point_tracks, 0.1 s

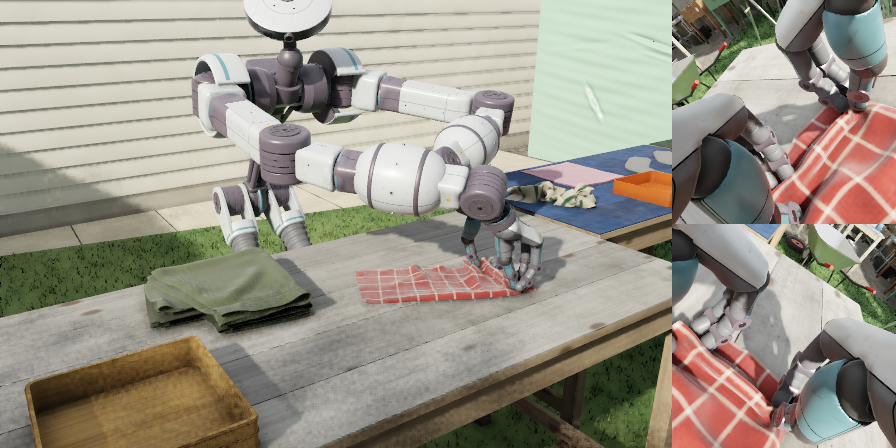R 389 125 1302, 2 95 32, 91 -15 39, 0, tips 22 57 152, 30 74 153, 6 59 152. L 357 89 1424, 3 94 33, -99 -2 16, 21, tips 21 -37 152, 30 -78 154, 6 -78 154. Base. Camera 1383, -2 -94 -33
0: (518.4, 228.5, 1.263)
1: (510.2, 281.5, 1.298)
2: (517.5, 279.8, 1.306)
3: (0.022, 0.057, 0.152)
4: (0.030, 0.074, 0.153)
5: (0.006, 0.059, 0.152)
10: (487.5, 212.7, 1.385)
11: (476.2, 260.3, 1.428)
12: (493.8, 260.8, 1.421)
13: (0.021, -0.037, 0.152)
14: (0.030, -0.078, 0.154)
15: (0.006, -0.078, 0.154)
base: (0.000, 0.000, 0.000)

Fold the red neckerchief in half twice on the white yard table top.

0: (518.6, 229.0, 1.263)
1: (510.3, 281.9, 1.298)
2: (517.7, 280.2, 1.305)
3: (0.025, 0.083, 0.139)
4: (0.029, 0.059, 0.148)
5: (0.006, 0.054, 0.149)
10: (486.7, 215.4, 1.387)
11: (480.4, 263.0, 1.429)
12: (489.0, 263.1, 1.426)
13: (0.024, -0.062, 0.144)
14: (0.029, -0.062, 0.149)
15: (0.006, -0.069, 0.151)
